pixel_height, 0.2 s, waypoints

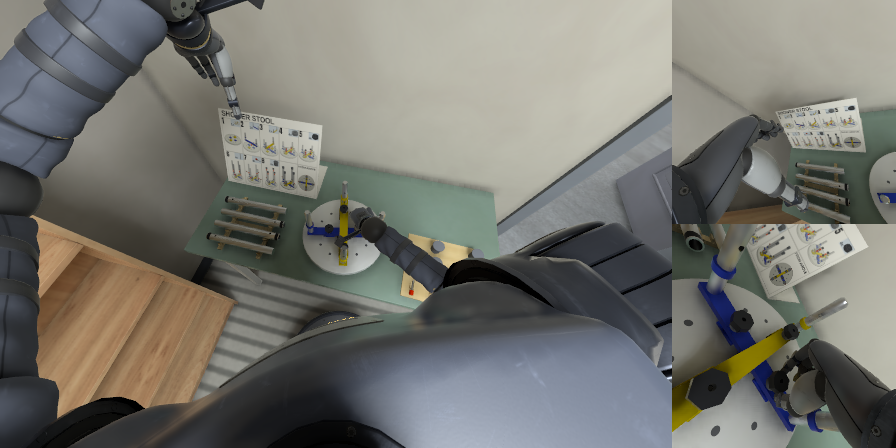R 87 750 381, 16 98 6, -35 0 94, 13, tips 10 27 124, 16 65 125, 7 45 70, -10 42 62, -21 41 56. L -211 280 447, 0 100 0, 34 0 -94, 96, tips 15 12 123, 21 -106 124, 4 -106 125, -13 -107 122, -28 -104 102. Base. Head -20 62. Camera 820, 0 88 47, 100 0 0

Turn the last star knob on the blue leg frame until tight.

R358227070500500500508t505494500i499506500m500500499r500500500l500500500 L231094539 B500500500 E501500
